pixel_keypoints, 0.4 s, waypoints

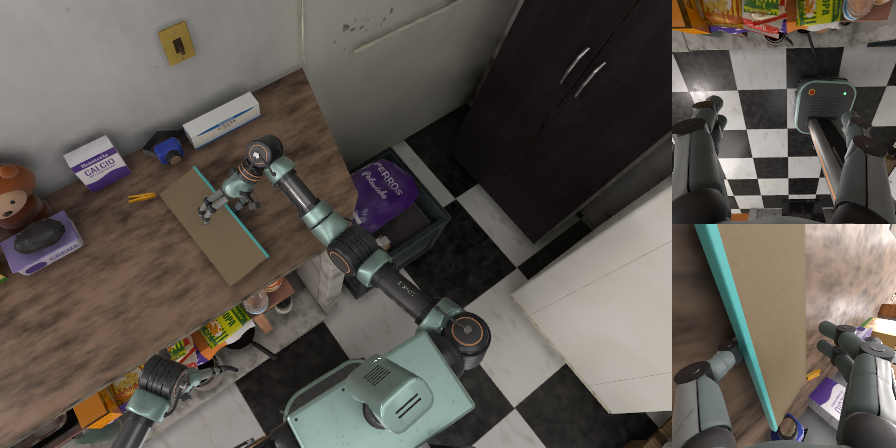R -308 -23 1235, -59 65 48, -56 10 -82, 77, tips 0 -48 145, 12 46 147, -12 46 147. L -343 389 1118, -5 40 91, 86 -45 25, 126, tips 0 75 145, 12 -74 147, -12 -74 147. Camera 2113, 5 -40 -91

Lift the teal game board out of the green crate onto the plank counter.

R407437500402480509366487493t500481498i500508500m500508500 L343734500384716500327766500
